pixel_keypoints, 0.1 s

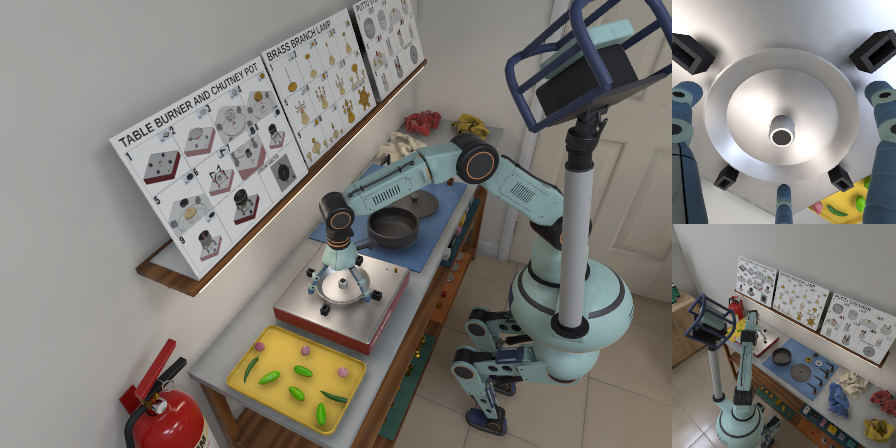R 18 162 1209, 7 76 64, -23 64 -73, 142, tips 0 -89 142, 78 44 143, -77 44 143. Base. Camera 1791, -7 -78 -62

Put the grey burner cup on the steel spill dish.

R502524484512542486498606484t500501501i499500501m500500500 B500500500
